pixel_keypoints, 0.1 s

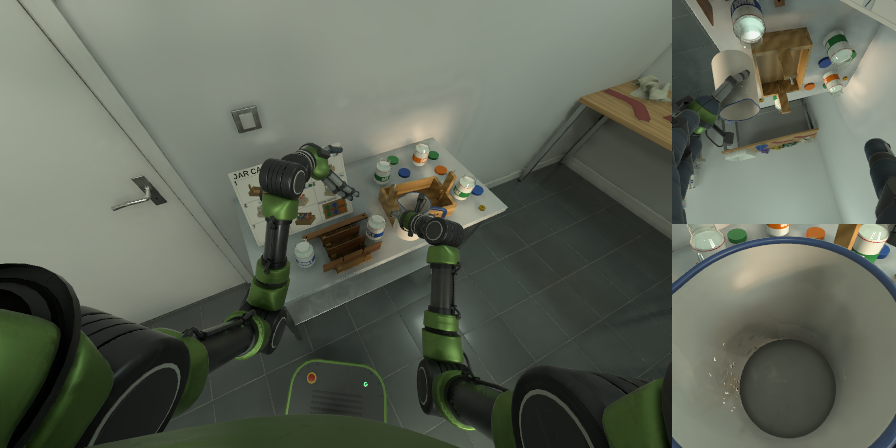R 264 -29 853, 26 -17 95, 95 20 -22, 92, tips 0 -55 145, 12 54 147, -12 56 147. L 25 -147 689, 67 5 74, -24 -93 29, 126, tips 0 75 145, 12 -74 147, -12 -74 147. Base. Head 6 55. Camera 858, 0 -57 -82

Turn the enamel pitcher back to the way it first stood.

R589477424564467429595471449t500540495i500469498m500466498 L476404492503387492516455491 B500500500
